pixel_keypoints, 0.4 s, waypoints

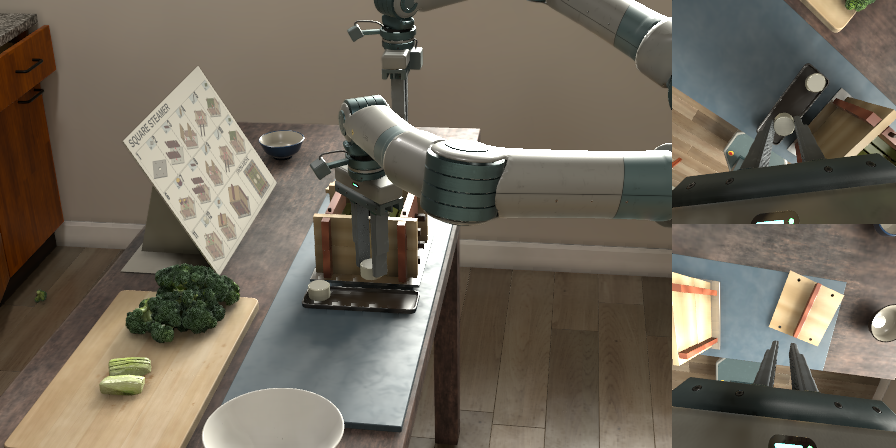R 129 -197 2246, 5 90 44, 20 -44 88, 20. L 60 67 1883, 5 90 44, -56 -34 76, 36. Base. Camera 976, -5 -90 -44

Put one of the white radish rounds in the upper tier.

R562267500 L531374504523467501545479506 B500500500
